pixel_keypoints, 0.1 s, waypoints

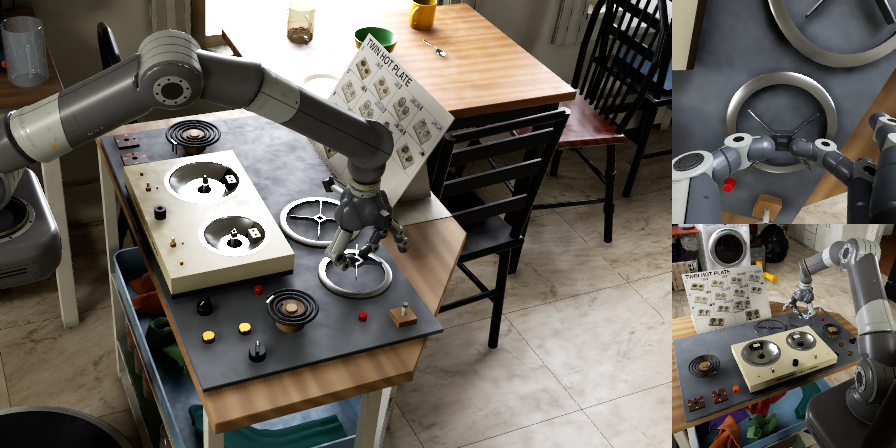R 43 72 1824, -6 79 61, 73 -39 57, 14, tips 0 -22 158, 30 103 172, 0 16 160, -30 103 172. Base. Camera 2050, 8 -80 -59

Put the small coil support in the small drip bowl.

R516467493508542495515536491t500502499i500500500m500498499r500500500 B500500500
